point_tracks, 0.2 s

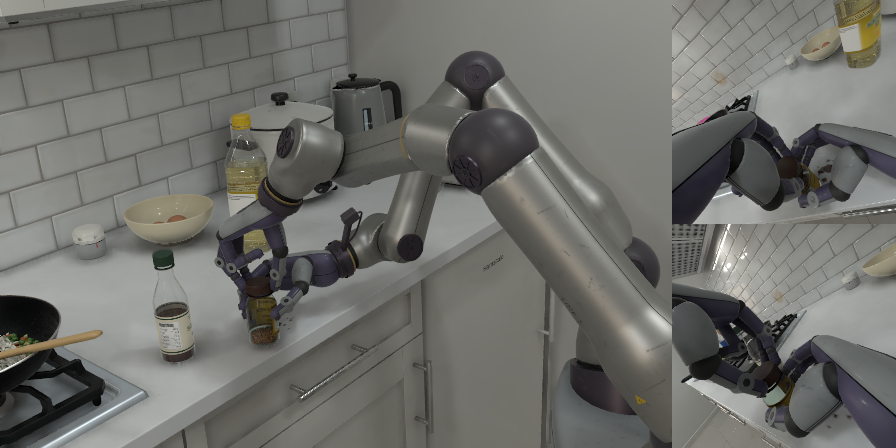R -116 132 1203, -41 62 -67, -89 -10 45, 40, tips 18 21 137, 25 77 138, 6 78 137, -14 77 134. L -120 87 1188, 8 93 35, 90 9 -42, 30, tips 22 -26 136, 24 -73 138, 5 -73 137, -11 -28 70. Camera 1505, -7 -93 -35
0: (294.4, 257.5, 1.283)
1: (276.5, 310.7, 1.190)
2: (244.0, 304.9, 1.216)
3: (0.018, 0.021, 0.137)
4: (0.025, 0.077, 0.138)
5: (0.006, 0.078, 0.137)
6: (-0.014, 0.077, 0.134)
10: (247.8, 206.5, 1.145)
11: (271.2, 281.9, 1.177)
12: (243.1, 278.1, 1.198)
13: (0.022, -0.026, 0.136)
14: (0.024, -0.073, 0.138)
15: (0.005, -0.073, 0.137)
16: (-0.011, -0.028, 0.070)

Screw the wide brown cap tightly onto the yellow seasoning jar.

0: (293.9, 257.9, 1.283)
1: (272.5, 310.2, 1.193)
2: (248.0, 306.0, 1.212)
3: (0.018, 0.056, 0.127)
4: (0.023, 0.059, 0.133)
5: (0.005, 0.069, 0.134)
6: (-0.014, 0.072, 0.133)
10: (248.0, 206.6, 1.145)
11: (266.6, 281.7, 1.179)
12: (247.4, 278.6, 1.195)
13: (0.014, -0.059, 0.125)
14: (0.023, -0.055, 0.132)
15: (0.005, -0.059, 0.131)
16: (-0.011, -0.028, 0.071)
